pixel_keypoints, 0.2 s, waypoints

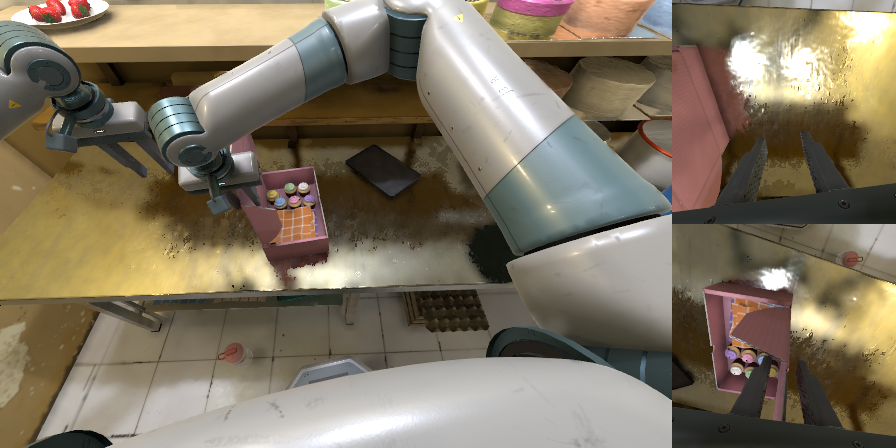R -210 -53 582, -3 27 96, -98 17 -8, 35. L -421 -129 575, -5 35 93, -98 17 -12, 48. Base. Head -12 54. Camera 662, 0 -58 -81

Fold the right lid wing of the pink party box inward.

R391432500421462500401468500 L280363500
